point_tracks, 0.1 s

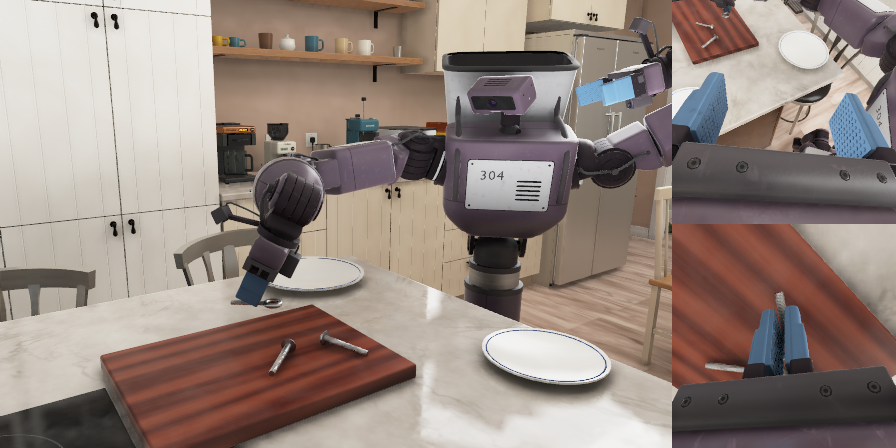R -139 113 877, -44 87 21, 6 -20 98, 6. L 494 -246 1026, -95 29 7, 1 -21 98, 94. Camera 405, 0 -97 -22
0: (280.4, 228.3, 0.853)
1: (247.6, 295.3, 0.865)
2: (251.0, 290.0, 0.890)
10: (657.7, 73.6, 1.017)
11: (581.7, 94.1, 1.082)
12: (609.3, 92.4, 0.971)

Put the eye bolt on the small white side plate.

0: (308.6, 215.5, 0.850)
1: (276.2, 283.6, 0.859)
2: (276.6, 279.8, 0.879)
10: (657.8, 73.6, 1.017)
11: (581.7, 94.2, 1.082)
12: (609.4, 92.5, 0.971)
